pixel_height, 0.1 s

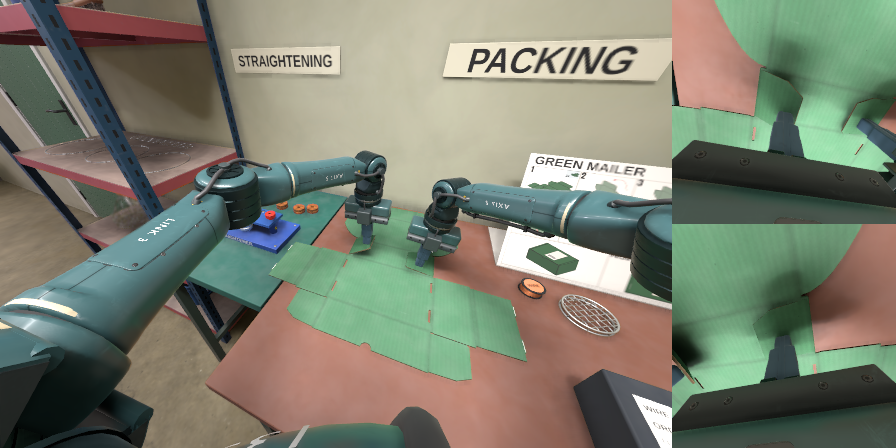R 226 431 428, -9 100 3, 93 10 -36, 0. L 86 400 482, 5 100 -3, 93 -6 -37, 0. Base. Camera 452, 0 59 81, 100 0 0

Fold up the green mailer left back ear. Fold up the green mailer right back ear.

R419261016499500498501 L367228089500500500500 B500500500
